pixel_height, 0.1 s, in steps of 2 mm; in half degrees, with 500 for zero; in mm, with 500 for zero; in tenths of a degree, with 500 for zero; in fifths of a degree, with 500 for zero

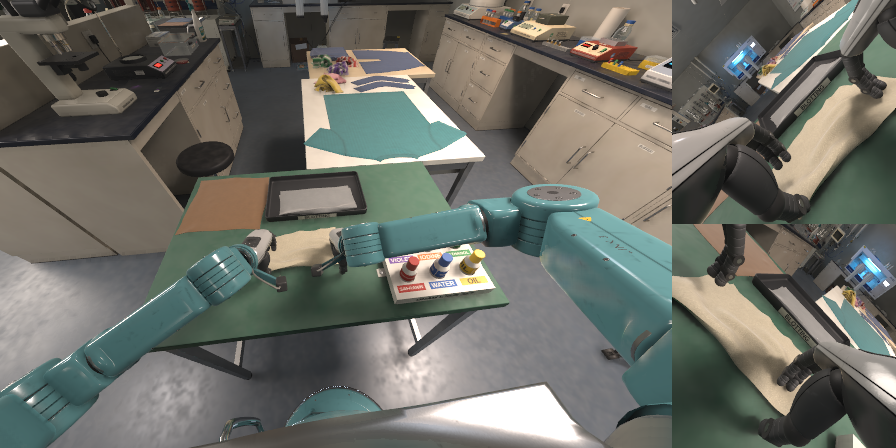R 10 516 308, 1 100 -5, -23 5 97, 48, tips 15 16 125, 21 77 125, 4 82 126. L -167 487 296, -2 99 17, 2 17 -99, 46, tips 15 -16 125, 21 -77 125, 4 -77 125. Base. Head -8 50. Camera 1334, 0 77 64, 100 0 0

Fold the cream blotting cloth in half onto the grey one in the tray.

R339261408499500500498t500500500i500500500m500496500 L268258423500500500499t500500500i500500500m500500500 B500500500 E499500
